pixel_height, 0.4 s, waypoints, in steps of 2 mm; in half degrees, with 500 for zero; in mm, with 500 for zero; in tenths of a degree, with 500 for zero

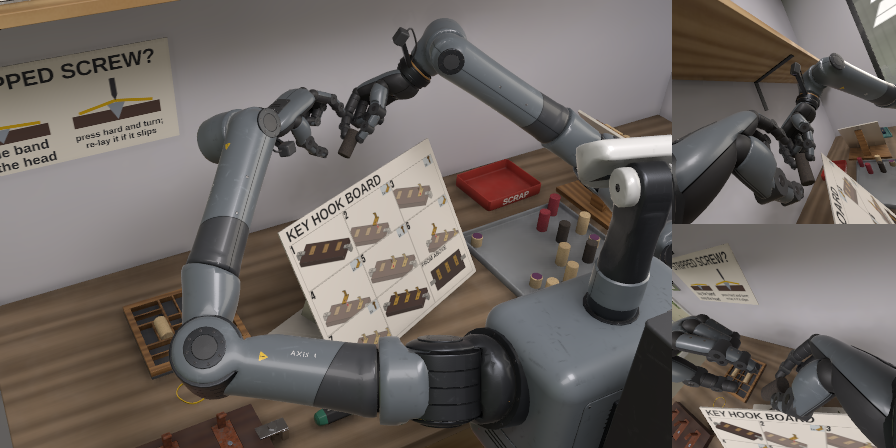R 41 685 1194, -41 67 -62, -59 33 74, 9, tips 17 27 123, 25 61 125, 6 45 63, -14 43 56. L -7 657 1154, 56 72 41, -28 63 -72, 39, tips 17 -9 124, 27 -84 125, 6 -44 75, -13 -40 67. Base. Camera 1793, 1 60 80, 100 -1 0

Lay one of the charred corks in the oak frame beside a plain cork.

R354133554500500500491t502511498i499490497m500500500r500500500 L341137555500501501501t500498500i500502500m500500500r500500500 B500500500
